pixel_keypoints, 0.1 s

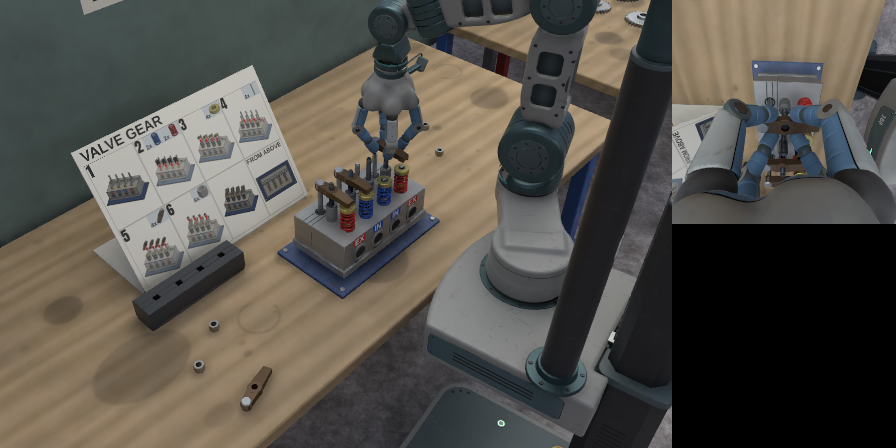R 98 -155 1383, 1 75 67, 6 66 -74, 30, tips 0 -24 157, 24 0 157, 0 25 157, -24 0 157. Base. Camera 996, -1 -75 -67

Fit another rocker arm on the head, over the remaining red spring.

R552304503548375499550391506t500505498i491498496m500493497r510498496 B500500500
